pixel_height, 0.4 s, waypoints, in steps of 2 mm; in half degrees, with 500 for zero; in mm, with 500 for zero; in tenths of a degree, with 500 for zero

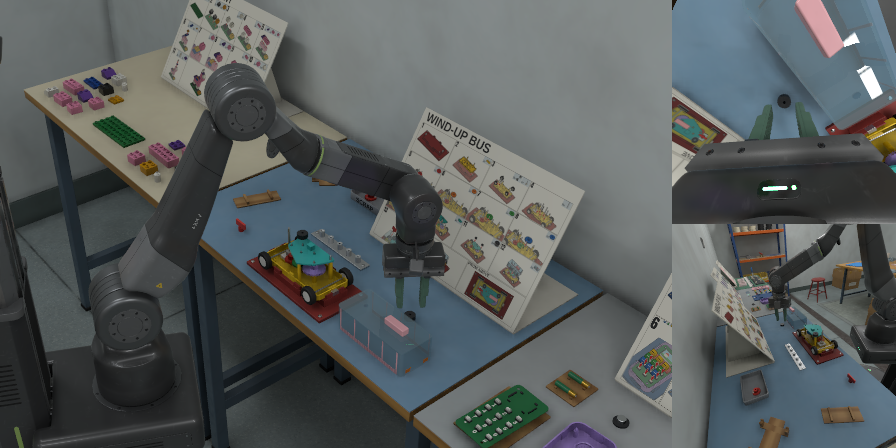R 147 1132 1388, 0 100 0, -100 0 -5, 32. Base. Camera 1980, 0 57 82, 100 0 0

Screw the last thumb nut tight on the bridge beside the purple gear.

R409312408500500500500 B500500500
